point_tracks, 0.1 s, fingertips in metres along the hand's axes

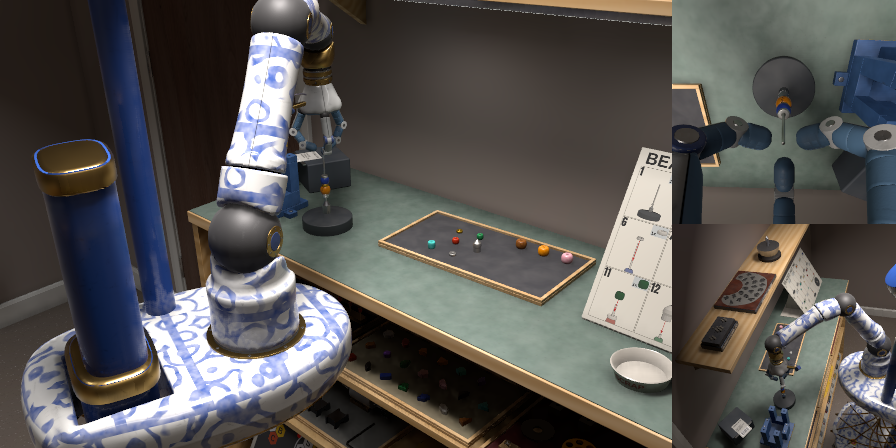R -28 -154 1579, 6 91 42, -26 -39 88, 24, tips 0 -20 133, 18 10 132, -17 10 132. Base. Camera 694, -5 -91 -42
0: (318.0, 95.1, 1.529)
1: (324.3, 153.6, 1.560)
2: (319.1, 147.2, 1.599)
3 thumb: (0.000, -0.020, 0.133)
4 index: (0.018, 0.010, 0.132)
5 middle: (-0.017, 0.010, 0.132)
base: (0.000, 0.000, 0.000)

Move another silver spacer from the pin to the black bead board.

0: (319.0, 108.2, 1.540)
1: (325.2, 166.0, 1.571)
2: (320.0, 159.4, 1.610)
4 index: (0.017, 0.010, 0.132)
5 middle: (-0.018, 0.010, 0.132)
